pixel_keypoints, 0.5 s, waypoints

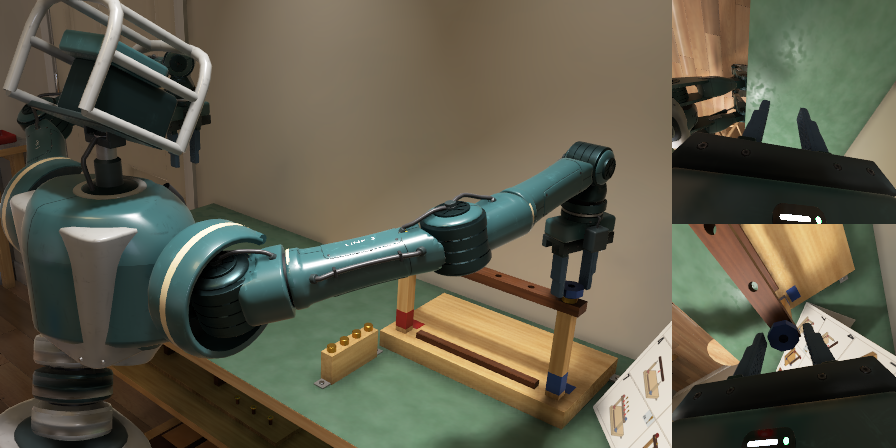R 389 101 1170, -1 93 36, 88 -17 45, 52. L -324 -139 1519, -3 93 37, 69 -25 68, 39. Base. Camera 764, 2 -93 -36

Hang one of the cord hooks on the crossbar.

R712470493698585482709561505 B500500500
